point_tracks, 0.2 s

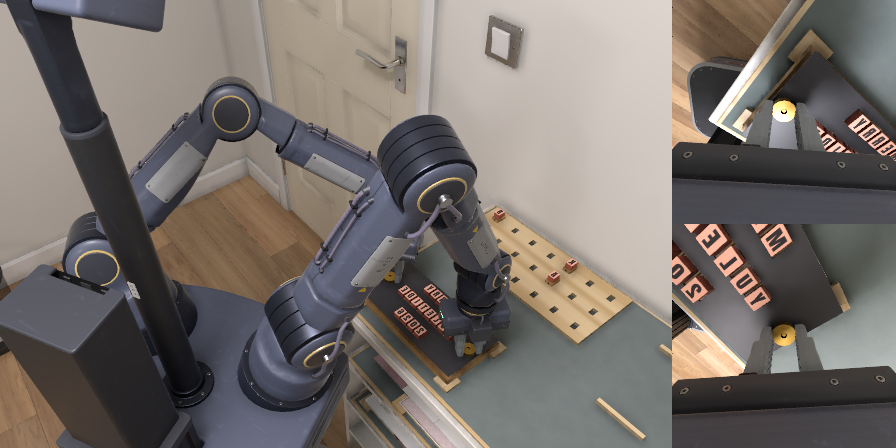R 241 223 1102, 5 73 69, 99 -13 5, 23. L 110 102 1239, 5 72 69, 94 19 -27, 23. Base. Camera 984, -5 -73 -68
0: (474.6, 304.2, 1.020)
1: (456.1, 347.8, 1.101)
2: (479.4, 344.5, 1.103)
10: (389.5, 231.1, 1.157)
11: (399.4, 275.4, 1.233)
12: (378.9, 271.0, 1.245)
base: (0.000, 0.000, 0.000)

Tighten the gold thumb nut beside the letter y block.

0: (474.7, 303.9, 1.020)
1: (462.4, 344.3, 1.105)
2: (473.3, 347.7, 1.099)
10: (389.6, 231.2, 1.157)
11: (392.6, 276.1, 1.234)
12: (385.8, 270.7, 1.245)
